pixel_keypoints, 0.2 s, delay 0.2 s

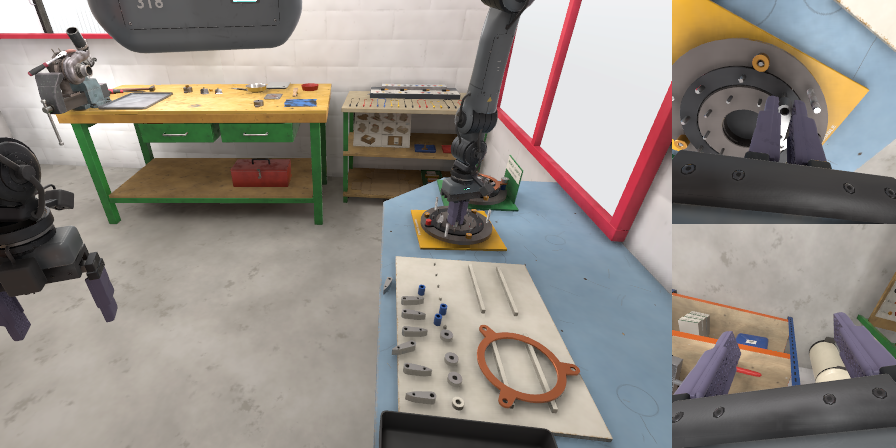R -358 124 487, 1 86 52, 95 -16 25, 94. L 343 -14 1052, 1 86 52, -97 13 -20, 13. Base. Camera 613, -1 -86 -52

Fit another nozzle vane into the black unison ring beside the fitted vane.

R190526500 L624442508613498509620497506 B500500500
